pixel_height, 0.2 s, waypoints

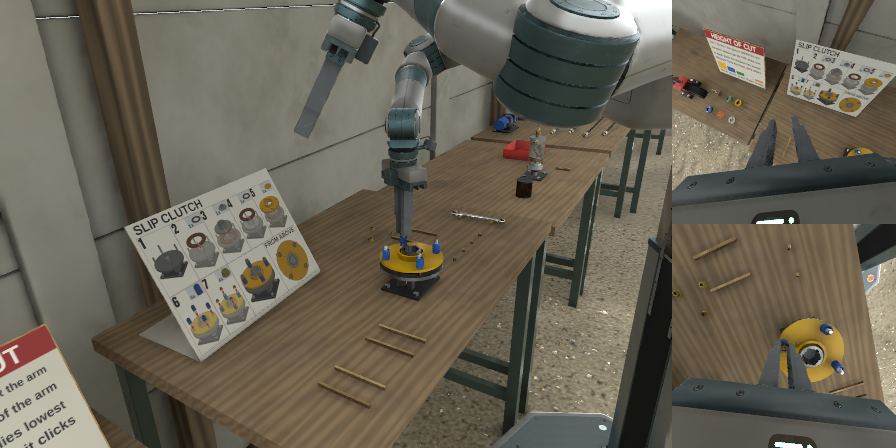R 140 504 1141, 0 100 0, 43 0 -90, 12. L -55 161 778, -48 88 3, 7 0 100, 28. Base. Camera 628, -2 39 92, 100 5 0

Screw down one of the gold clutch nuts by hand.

R403228123500560500496 L305124466 B500500500
